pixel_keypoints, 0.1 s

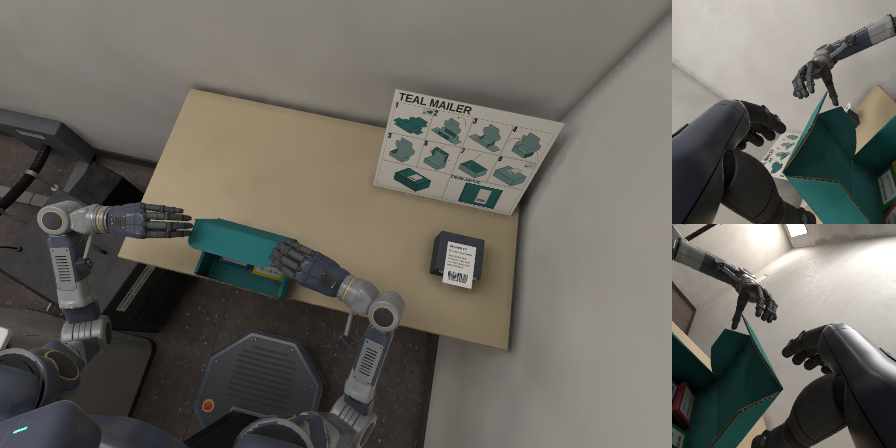R -96 86 830, -54 -32 78, -71 -31 -63, 87, tips 15 -4 125, 21 98 126, 4 98 126, -12 98 122, -27 96 107. L -367 12 852, 75 2 66, -66 -6 75, 87, tips 14 4 124, 21 -97 125, 4 -98 125, -13 -98 122, -28 -97 106. Base. Camera 1883, 0 -32 -95

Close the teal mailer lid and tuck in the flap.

R473585511466558509428541510t500500500i500500500m500500500r500500500l499502499 L296509506345507505362512505t500500500i500500500m500500500r500500500l500498499 B500500500
